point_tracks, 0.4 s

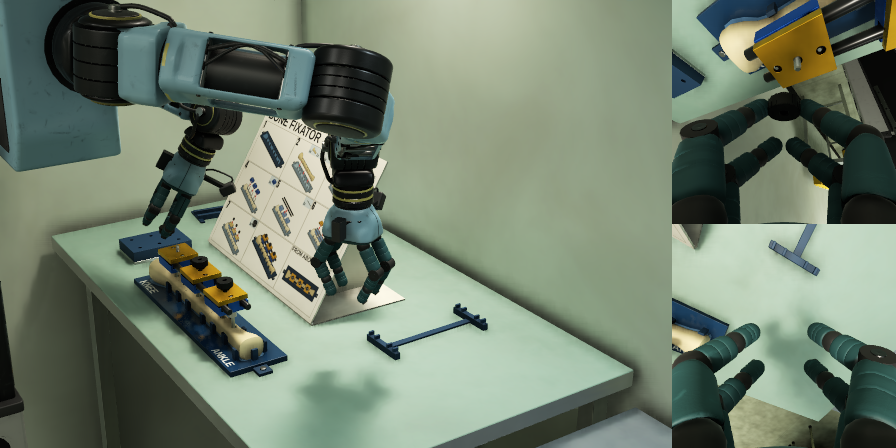R 25 94 1527, 0 93 37, 88 18 -45, 38, tips 18 -27 131, 19 27 131, -19 26 131, -19 -26 131. L -309 -3 1763, -49 82 30, 6 37 -93, 21, tips 19 18 131, 19 -19 131, -19 -9 128, -19 9 128. Base. Camera 795, 0 -93 -37
0: (352.0, 210.9, 1.482)
1: (334.6, 281.3, 1.540)
2: (368.9, 289.3, 1.514)
3: (0.018, -0.027, 0.131)
4: (0.019, 0.027, 0.131)
5: (-0.019, 0.026, 0.131)
6: (-0.019, -0.026, 0.131)
10: (188.1, 163.7, 1.728)
11: (155.8, 225.8, 1.744)
12: (158.2, 217.1, 1.782)
13: (0.019, 0.018, 0.131)
14: (0.019, -0.019, 0.131)
15: (-0.019, -0.009, 0.128)
16: (-0.019, 0.009, 0.128)
base: (0.000, 0.000, 0.000)

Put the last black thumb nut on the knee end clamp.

0: (351.9, 210.8, 1.482)
1: (334.4, 281.2, 1.540)
2: (368.9, 289.3, 1.514)
3: (0.018, -0.028, 0.131)
5: (-0.019, 0.026, 0.130)
10: (189.0, 166.7, 1.716)
11: (156.7, 227.0, 1.742)
12: (158.7, 221.4, 1.765)
13: (0.019, 0.013, 0.129)
14: (0.019, -0.008, 0.127)
16: (-0.019, 0.010, 0.128)
